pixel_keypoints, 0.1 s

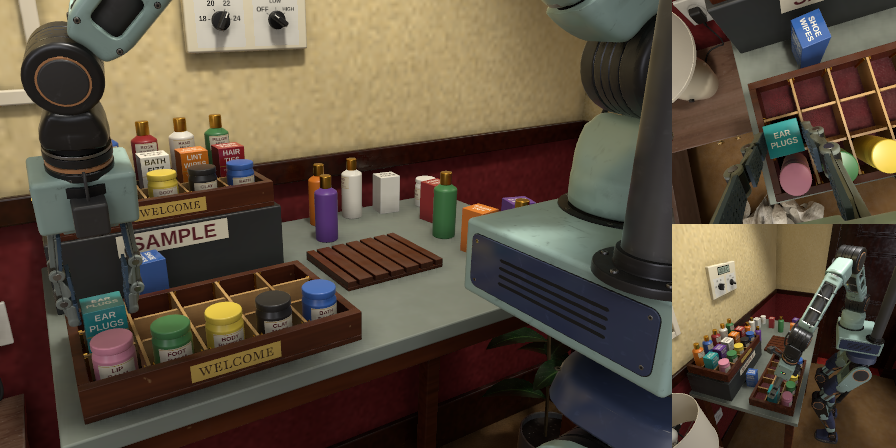R -275 89 661, -12 81 57, 88 -17 44, 51. Base. Camera 1192, -2 -94 -33

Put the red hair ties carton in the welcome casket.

R252479497 B500500500
